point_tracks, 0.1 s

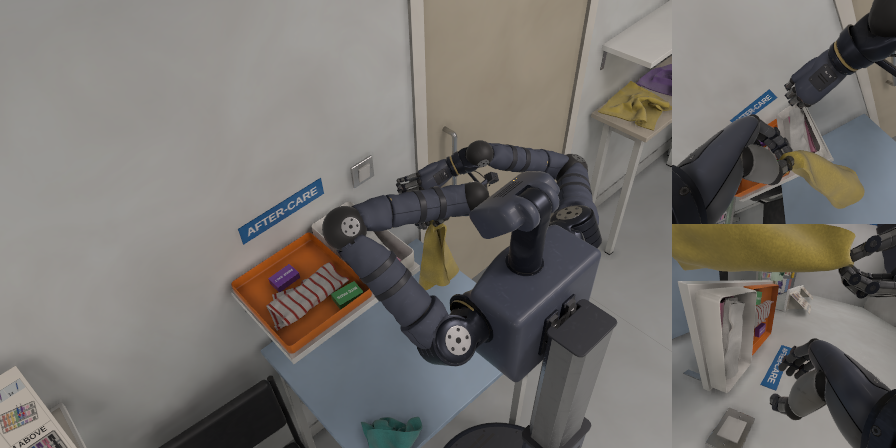R 207 -107 1771, -65 2 76, -58 63 -51, 37, tips 14 21 124, 21 73 125, 4 73 125, -13 74 121, -27 75 109. L 252 -6 1604, 2 62 79, 69 56 -46, 1, tips 17 -41 123, 21 -58 125, 5 -56 125, -12 -53 122, -27 -55 109. Base. Camera 1763, -13 -69 -71
0: (440.2, 182.6, 1.679)
1: (412.8, 179.7, 1.785)
2: (402.4, 191.6, 1.756)
3: (0.014, 0.021, 0.124)
4: (0.021, 0.073, 0.125)
5: (0.004, 0.073, 0.125)
6: (-0.013, 0.074, 0.121)
7: (-0.027, 0.075, 0.109)
10: (437.3, 190.3, 1.509)
11: (435.4, 223.0, 1.599)
12: (429.3, 218.6, 1.609)
13: (0.017, -0.041, 0.123)
14: (0.021, -0.058, 0.125)
15: (0.005, -0.056, 0.125)
16: (-0.012, -0.053, 0.122)
17: (-0.027, -0.055, 0.109)
base: (0.000, 0.000, 0.000)

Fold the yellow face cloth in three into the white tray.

0: (440.0, 182.6, 1.679)
1: (412.6, 179.6, 1.786)
2: (402.2, 191.6, 1.757)
7: (-0.028, 0.075, 0.109)
10: (432.9, 179.7, 1.482)
11: (430.1, 212.7, 1.574)
12: (424.1, 208.2, 1.583)
13: (0.017, -0.047, 0.121)
14: (0.021, -0.053, 0.124)
15: (0.005, -0.055, 0.124)
16: (-0.013, -0.053, 0.122)
